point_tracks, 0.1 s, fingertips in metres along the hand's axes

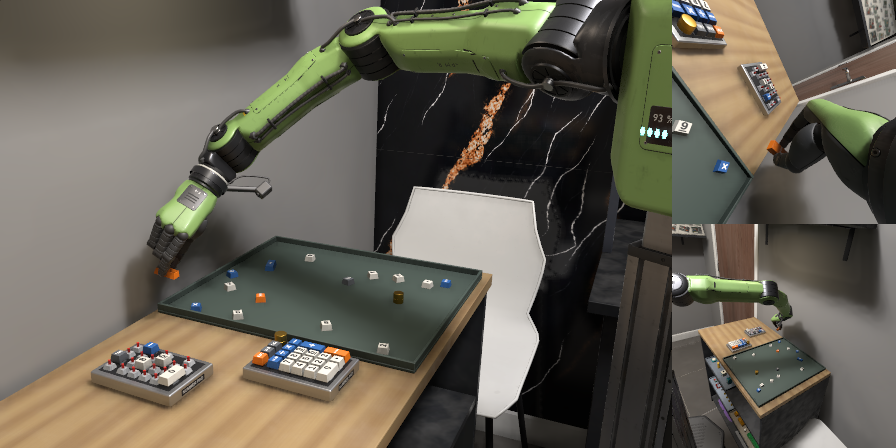R -272 68 1094, -45 82 35, -24 26 -93, 3, tips 16 34 124, 16 60 125, 7 44 67, -10 41 59. Base. Camera 500, 1 -95 -31
0: (194.6, 202.9, 1.052)
1: (169.8, 262.6, 1.104)
2: (163.1, 267.2, 1.083)
3 thumb: (0.016, 0.034, 0.124)
4 index: (0.016, 0.060, 0.125)
5 middle: (0.007, 0.044, 0.067)
6 ring: (-0.010, 0.041, 0.059)
base: (0.000, 0.000, 0.000)

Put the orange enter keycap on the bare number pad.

0: (195.3, 220.2, 1.060)
1: (170.3, 278.9, 1.111)
2: (164.4, 283.2, 1.093)
3 thumb: (0.016, 0.040, 0.123)
4 index: (0.016, 0.055, 0.124)
